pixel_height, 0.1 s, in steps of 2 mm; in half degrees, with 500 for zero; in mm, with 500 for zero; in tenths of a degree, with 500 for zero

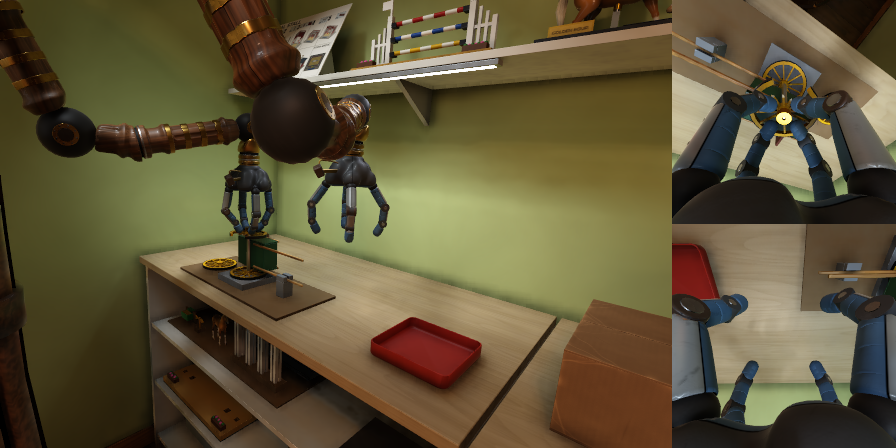R 37 182 887, 0 100 0, -4 0 100, 131, tips 0 -76 179, 75 0 179, 0 75 179, -75 0 179. L -246 223 1038, 0 100 0, -86 0 -52, 34, tips 0 27 179, 27 0 178, 0 -27 179, -27 0 178. Base. Camera 1185, 1 19 98, 100 -5 0

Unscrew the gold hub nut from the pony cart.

R346227502500500500501t500500500i500500500m500500500r500500500 L248226481500548500501t500500500i500500500m500500500r501500499 B500500500
